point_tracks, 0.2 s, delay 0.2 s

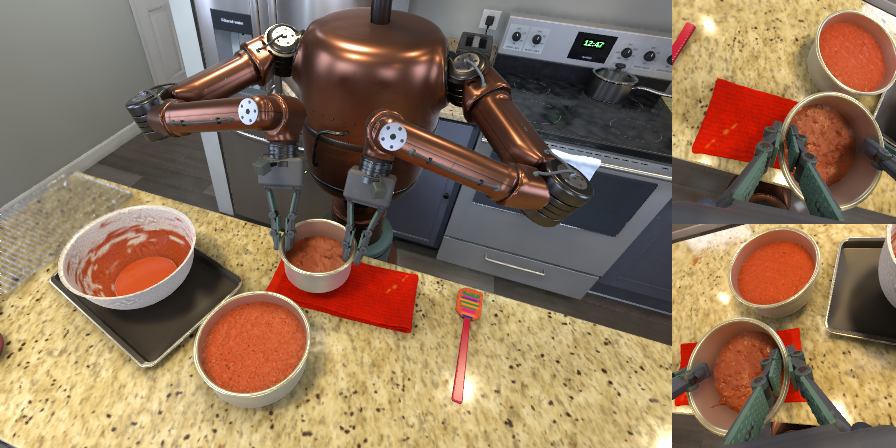R -116 36 812, -3 97 23, -99 -6 11, 12. L 37 63 795, -21 92 33, -96 -27 12, 12. Camera 712, 4 -72 -70
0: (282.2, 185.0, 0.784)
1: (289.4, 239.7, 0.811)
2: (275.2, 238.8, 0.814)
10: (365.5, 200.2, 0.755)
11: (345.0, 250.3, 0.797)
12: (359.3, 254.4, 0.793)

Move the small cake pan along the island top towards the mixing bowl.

0: (241.1, 169.0, 0.815)
1: (245.6, 222.0, 0.842)
2: (237.1, 221.3, 0.845)
10: (320.7, 183.1, 0.786)
11: (306.2, 233.2, 0.827)
12: (314.7, 235.5, 0.825)
